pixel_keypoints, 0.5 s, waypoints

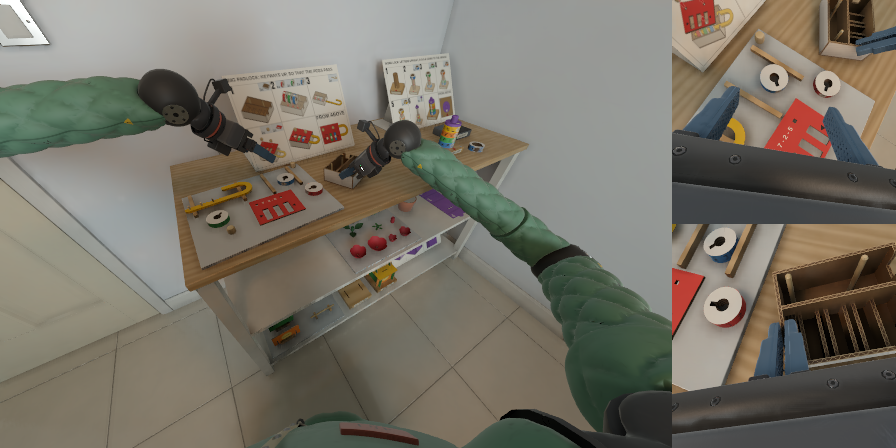R 26 -154 694, -64 23 73, 49 -61 63, 5. L -205 -186 581, 41 16 90, 81 40 -43, 91. Base. Camera 412, 0 -73 -69

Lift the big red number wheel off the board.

R540378459504413454512403475 L447339570476403567450393533 B500500501
